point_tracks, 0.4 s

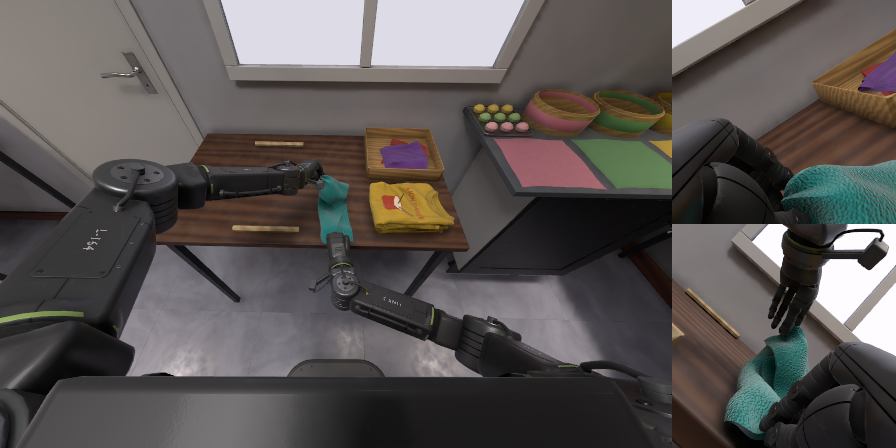R -14 53 696, -8 -6 99, -9 -99 -7, 0, tips 12 37 104, 19 41 105, 4 36 103, -11 39 102, -23 40 92. L -53 -150 753, 29 31 90, -12 95 -29, 7, tips 14 -29 104, 18 -50 107, 3 -47 105, -11 -41 103, -23 -42 92. Base. Head 0 54. Camera 1383, 0 -59 -81
0: (333.3, 246.4, 0.577)
1: (330.9, 243.1, 0.697)
2: (330.3, 236.7, 0.695)
3: (0.012, 0.037, 0.104)
4: (0.019, 0.041, 0.105)
5: (0.004, 0.036, 0.103)
6: (-0.011, 0.039, 0.102)
7: (-0.023, 0.040, 0.092)
10: (304.6, 157.9, 0.644)
11: (318.8, 182.1, 0.749)
12: (319.9, 174.8, 0.757)
13: (0.014, -0.029, 0.104)
14: (0.018, -0.050, 0.107)
15: (0.003, -0.047, 0.105)
16: (-0.011, -0.041, 0.103)
17: (-0.023, -0.042, 0.092)
base: (0.000, 0.000, 0.000)
head: (0.002, 0.941)

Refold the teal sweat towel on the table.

0: (341.6, 242.7, 0.564)
1: (337.7, 240.0, 0.684)
2: (337.1, 233.5, 0.683)
3: (0.015, 0.057, 0.095)
4: (0.015, 0.027, 0.098)
5: (0.004, 0.035, 0.102)
10: (304.7, 157.9, 0.644)
11: (319.0, 181.1, 0.750)
12: (319.8, 175.8, 0.756)
13: (0.015, -0.050, 0.095)
14: (0.017, -0.034, 0.100)
15: (0.004, -0.042, 0.103)
head: (0.004, 0.940)
